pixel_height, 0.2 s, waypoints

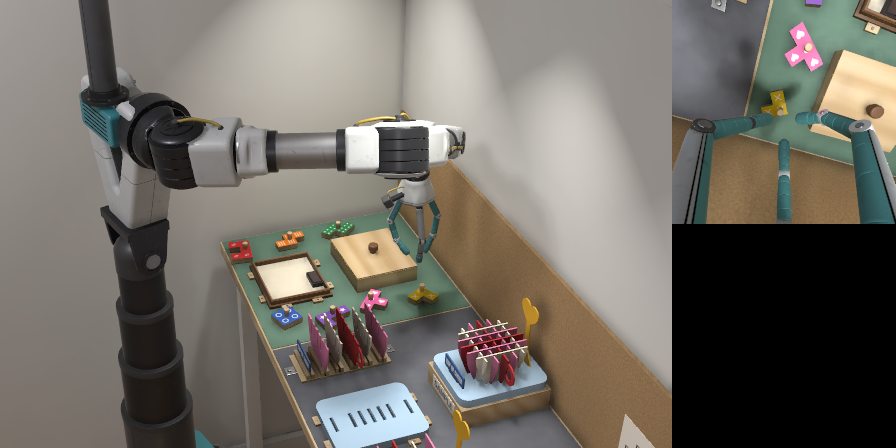R 182 1249 1884, 5 100 3, -13 -2 99, 33, tips 0 -22 200, 20 12 200, -20 12 200. Base. Camera 1375, 0 53 85, 100 0 0

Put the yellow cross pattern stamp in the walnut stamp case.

R421267080500505499493t500504500i496497500m504497500 B500500500
